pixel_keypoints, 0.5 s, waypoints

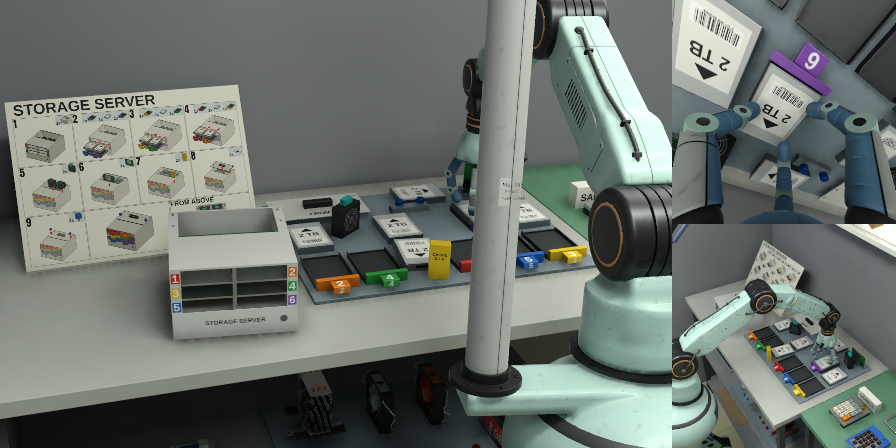R 273 -45 1794, -3 91 42, -94 11 -31, 59, tips 0 -39 146, 32 18 146, -32 19 146. Base. Camera 763, 2 -90 -43

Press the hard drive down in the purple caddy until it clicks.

R641394505654475505616481504t500498500i503502500m497502500
